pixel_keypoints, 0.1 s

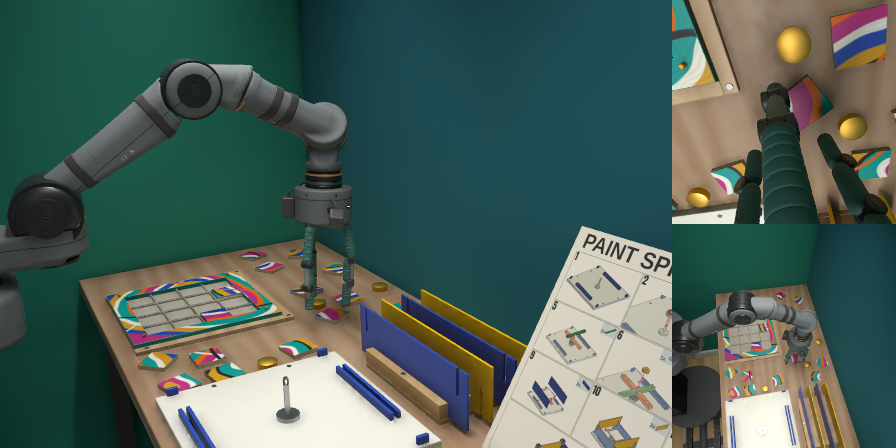R -24 129 1297, -1 98 20, 54 -16 83, 68. Base. Camera 522, -5 -96 -27

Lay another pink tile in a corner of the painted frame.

R489512502475619503503602502 B500500500
